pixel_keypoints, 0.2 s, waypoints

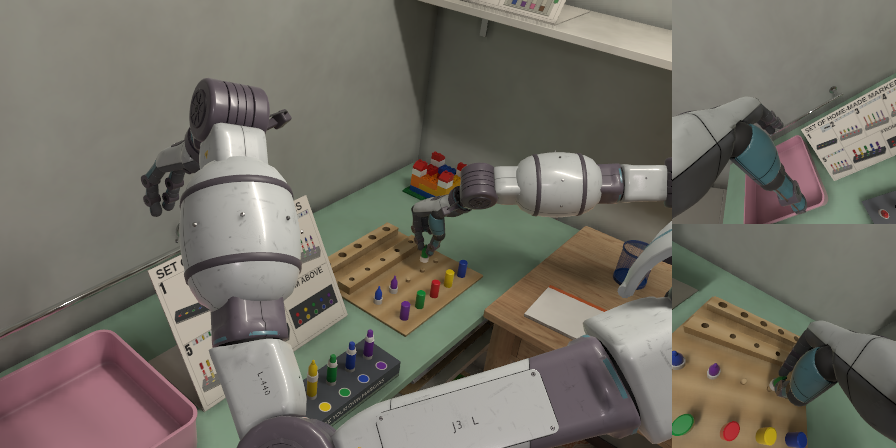R 224 55 1720, -5 84 53, -58 -46 67, 1, tips 21 41 153, 24 70 155, 9 55 80. L -224 -7 1074, -5 84 54, 77 38 -52, 119, tips 22 14 152, 30 -130 154, 6 -130 154. Base. Camera 1050, 6 -84 -54

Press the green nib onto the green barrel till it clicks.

R591472486587536488583532485t502511498i502490497m500500500 L352389500 B500500500
